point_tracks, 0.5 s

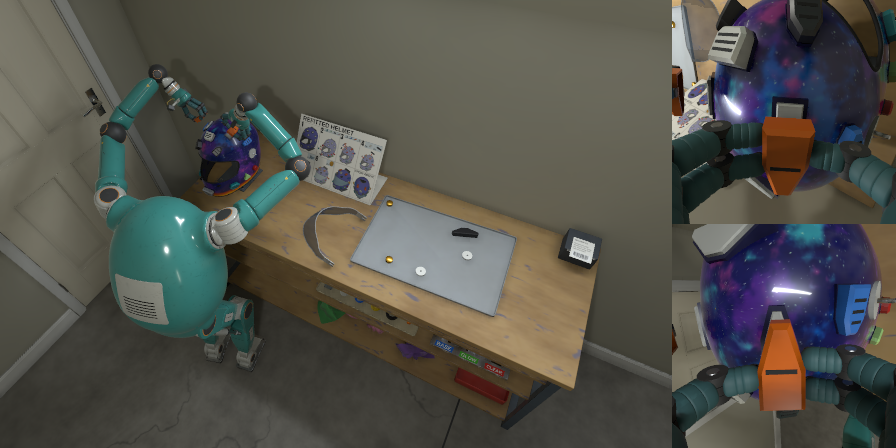R -424 -381 1696, -43 26 87, 76 63 19, 24, tips 0 -23 129, 12 19 130, -12 19 130. L -568 -445 1747, 59 65 48, -69 9 72, 24, tips 0 22 129, 12 -19 130, -12 -19 130. Base. Camera 2211, -5 -62 -79
0: (238.6, 116.8, 1.592)
1: (227.7, 127.1, 1.692)
2: (236.4, 134.3, 1.701)
3: (0.000, -0.023, 0.129)
4: (0.012, 0.019, 0.130)
5: (-0.012, 0.019, 0.130)
10: (179.3, 95.7, 1.689)
11: (198.8, 119.7, 1.763)
12: (203.5, 116.8, 1.731)
13: (0.000, 0.022, 0.129)
14: (0.012, -0.019, 0.130)
15: (-0.012, -0.019, 0.130)
base: (0.000, 0.000, 0.000)

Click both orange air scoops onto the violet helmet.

0: (237.8, 117.2, 1.600)
1: (228.6, 128.8, 1.701)
2: (234.4, 133.5, 1.707)
3: (0.000, -0.013, 0.124)
4: (0.012, 0.011, 0.127)
5: (-0.012, 0.009, 0.126)
10: (181.4, 98.5, 1.696)
11: (201.5, 121.8, 1.765)
12: (204.7, 120.0, 1.744)
13: (0.000, 0.009, 0.122)
14: (0.012, -0.007, 0.125)
15: (-0.012, -0.007, 0.123)
